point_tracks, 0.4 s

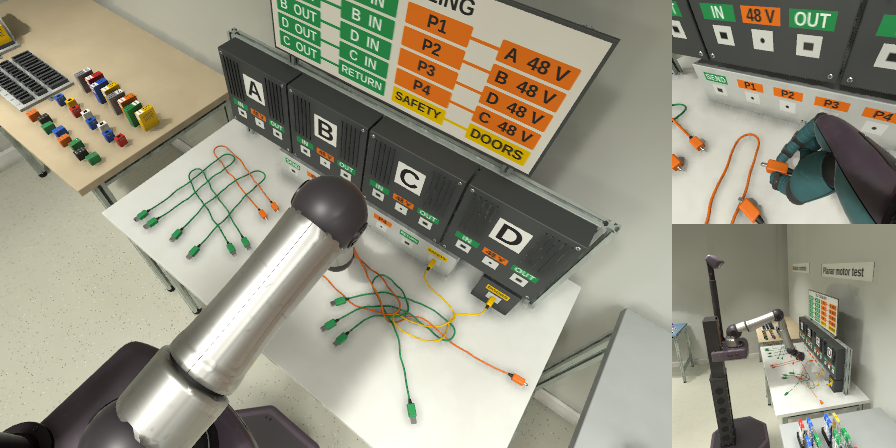R -48 15 1080, -50 18 85, 57 -67 48, 4, tips 15 32 124, 16 58 125, 7 45 62, -10 43 56, -22 42 51. Base. Camera 1760, 3 -56 -83
0: (340.0, 220.5, 0.978)
1: (314.8, 231.6, 1.074)
2: (320.1, 225.6, 1.086)
3: (0.015, 0.032, 0.124)
4: (0.016, 0.058, 0.125)
5: (0.007, 0.045, 0.062)
6: (-0.010, 0.043, 0.056)
7: (-0.022, 0.042, 0.051)
base: (0.000, 0.000, 0.000)

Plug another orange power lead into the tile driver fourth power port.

0: (343.7, 227.6, 0.953)
1: (323.7, 231.7, 1.061)
2: (329.8, 228.2, 1.068)
3: (0.016, 0.042, 0.121)
4: (0.017, 0.049, 0.122)
7: (-0.021, 0.042, 0.051)
